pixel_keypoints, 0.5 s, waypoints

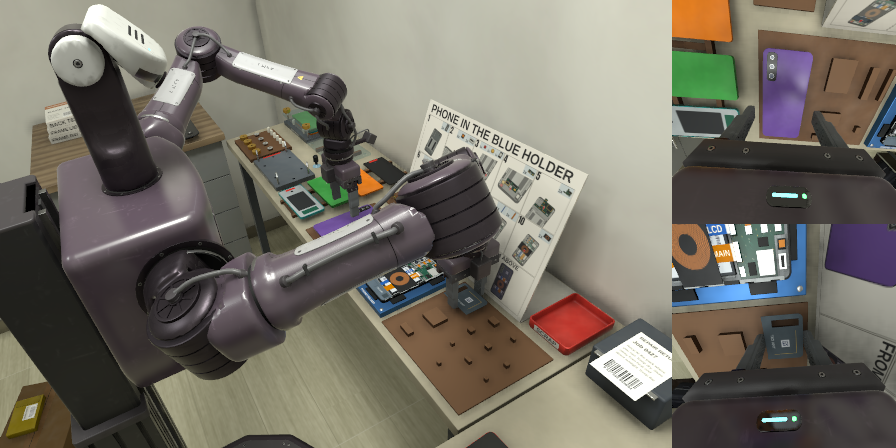R 256 139 956, 12 81 58, 88 -35 31, 55. L 22 -52 1182, 11 80 58, 45 48 -75, 83. Base. Camera 723, -11 -80 -58

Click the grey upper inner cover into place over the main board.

R629522495613604497640584495 L503402500 B500500500
